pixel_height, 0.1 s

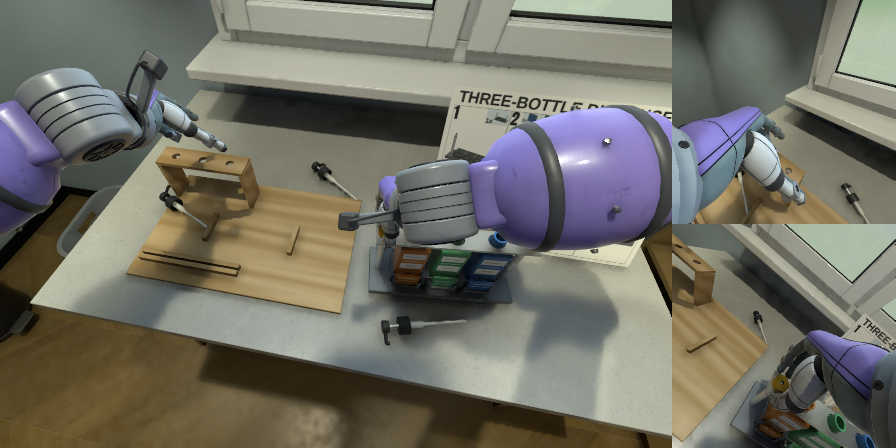R 84 419 291, 1 100 0, 4 0 100, 32, tips 15 24 124, 24 71 125, 6 70 125, -10 40 66. L -220 328 426, 46 78 42, 67 0 -74, 57, tips 15 1 126, 19 -96 127, 5 -45 93, -10 -40 66. Base. Head 3 54. Camera 572, 0 81 58, 100 0 0

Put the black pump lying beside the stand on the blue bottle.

R386228153500500500499t500500500i500500500m500499500r500500500 L202130244500500500515t500511497i497490497m501502484r500500500 B500500500 E500499
